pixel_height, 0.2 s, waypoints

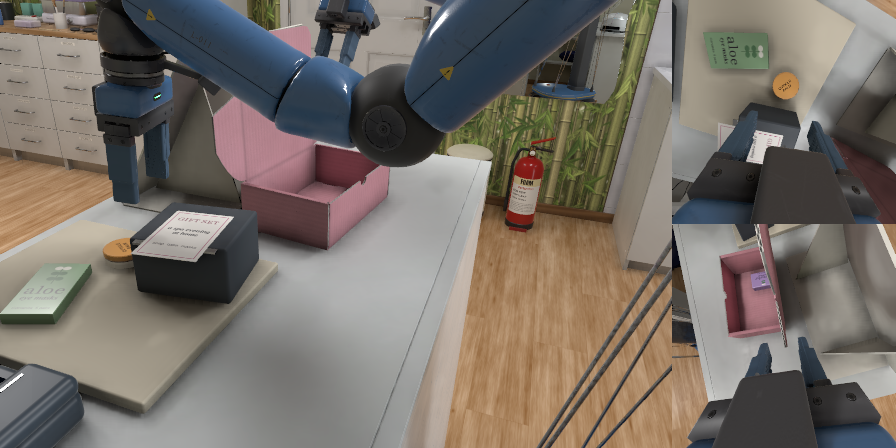R -5 172 1015, -24 85 -47, -89 0 46, 40. L -235 249 620, -7 100 2, 14 -1 99, 73. Base. Camera 381, 1 44 90, 100 -3 0

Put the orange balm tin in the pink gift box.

R331064210500500500500 L121200102500499500500 B500500500
